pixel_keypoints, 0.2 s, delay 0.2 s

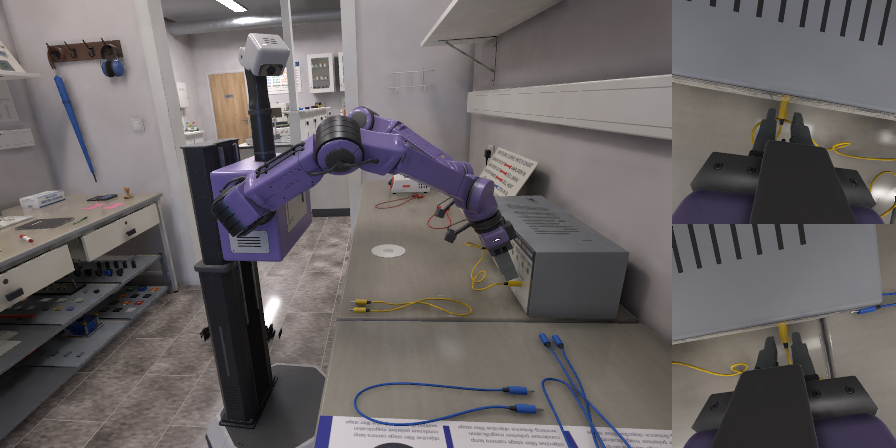R 407 112 879, 46 86 22, -14 31 -94, 23. L 440 40 1093, 48 85 21, -15 31 -94, 23. Base. Camera 486, -6 -95 -31

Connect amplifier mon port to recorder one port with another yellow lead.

R632469465647530476655540474 L616435482634495476634488476 B500500500
